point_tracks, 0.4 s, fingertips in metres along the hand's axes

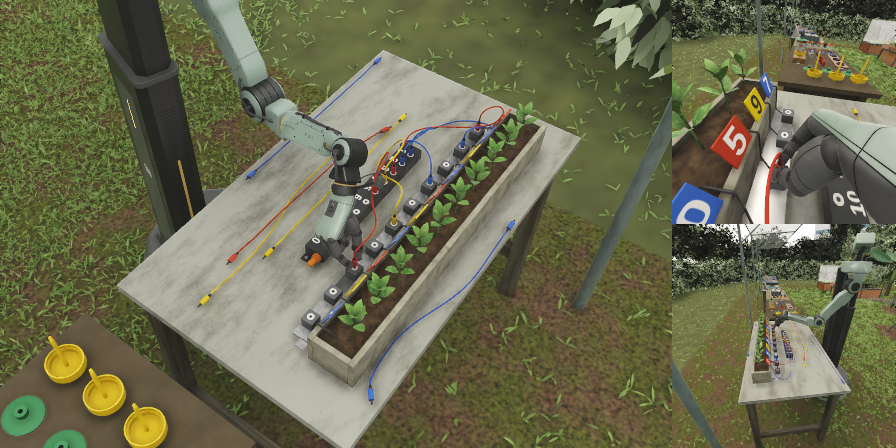R 42 85 1737, 38 78 50, -72 59 -36, 0, tips 20 45 148, 21 71 150, 9 54 77, -13 51 68. Base. Camera 2270, 0 -63 -77
0: (333.4, 219.5, 1.676)
1: (354.8, 255.0, 1.740)
2: (349.0, 259.9, 1.733)
3 thumb: (0.020, 0.045, 0.148)
4 index: (0.021, 0.071, 0.150)
5 middle: (0.009, 0.054, 0.077)
6 ring: (-0.013, 0.051, 0.068)
base: (0.000, 0.000, 0.000)

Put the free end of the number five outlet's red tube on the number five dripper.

0: (333.4, 221.1, 1.683)
1: (354.7, 256.3, 1.747)
2: (348.9, 261.2, 1.740)
3 thumb: (0.022, 0.062, 0.142)
4 index: (0.024, 0.055, 0.145)
